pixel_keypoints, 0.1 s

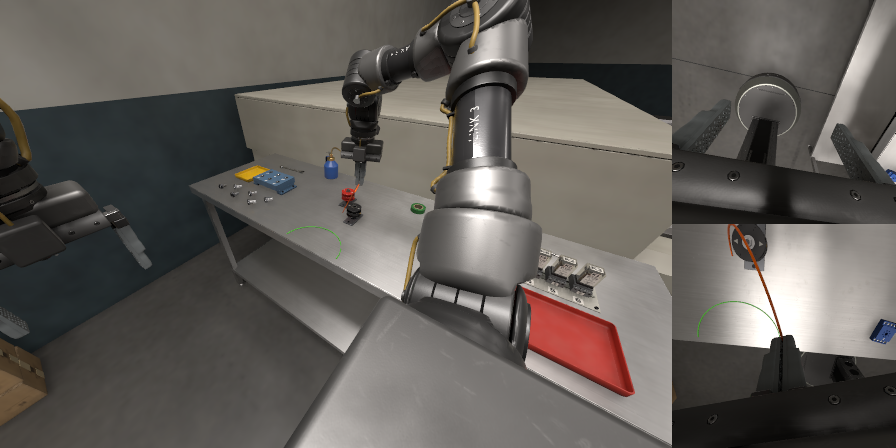R 73 -133 689, -1 79 61, 96 18 -22, 1. L -312 80 280, 0 80 60, 58 -49 65, 110. Camera 1397, 0 -80 -60

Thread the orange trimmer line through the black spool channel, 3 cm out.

R534352493529413492533415492 L167472502
